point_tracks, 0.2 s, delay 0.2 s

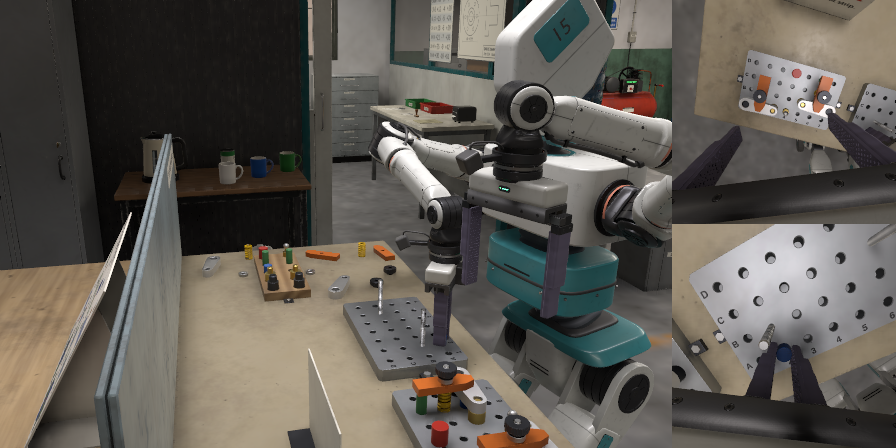R 212 225 1223, 0 95 30, 38 -28 88, 21. L 242 94 860, 0 95 30, -59 -24 77, 128. Base. Camera 1476, 0 -95 -30
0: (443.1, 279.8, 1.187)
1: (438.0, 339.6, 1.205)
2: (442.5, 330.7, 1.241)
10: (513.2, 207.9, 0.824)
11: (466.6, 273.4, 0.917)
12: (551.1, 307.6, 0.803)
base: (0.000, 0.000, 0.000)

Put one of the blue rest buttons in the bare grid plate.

0: (443.1, 279.8, 1.187)
1: (437.1, 341.3, 1.198)
2: (443.3, 329.1, 1.247)
10: (513.3, 207.8, 0.824)
11: (466.6, 273.3, 0.917)
12: (551.1, 307.5, 0.803)
